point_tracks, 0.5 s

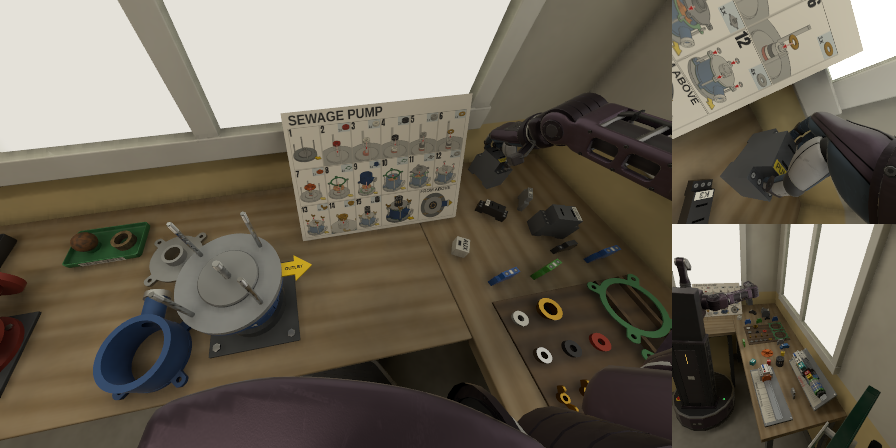R 394 -161 587, 32 43 84, -35 -78 53, 31, tips 13 10 105, 13 69 105, 5 37 54, -8 34 49, -18 34 44. Base. Camera 542, 0 -56 -83
0: (510.1, 118.0, 0.486)
1: (503.2, 163.7, 0.574)
2: (488.8, 150.6, 0.601)
3: (0.013, 0.010, 0.105)
4: (0.013, 0.069, 0.105)
5: (0.005, 0.037, 0.054)
6: (-0.008, 0.034, 0.049)
7: (-0.018, 0.034, 0.044)
base: (0.000, 0.000, 0.000)

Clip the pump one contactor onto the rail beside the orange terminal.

0: (506.9, 123.8, 0.490)
1: (498.3, 166.4, 0.582)
2: (488.2, 157.0, 0.601)
3: (0.014, 0.026, 0.103)
4: (0.014, 0.053, 0.104)
5: (0.005, 0.037, 0.053)
6: (-0.008, 0.035, 0.048)
7: (-0.018, 0.034, 0.043)
